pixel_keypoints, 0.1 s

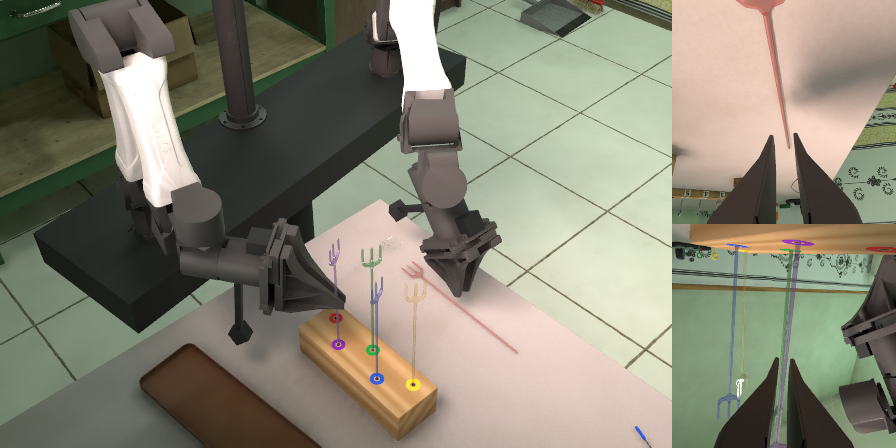R 0 98 995, 98 16 -10, 18 -66 73, 8. L 180 92 1137, 40 90 17, 78 -43 45, 15. Camera 874, -3 -74 -67

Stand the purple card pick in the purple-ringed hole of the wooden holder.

R408590500496631495502595505 L590482500630584499613601499
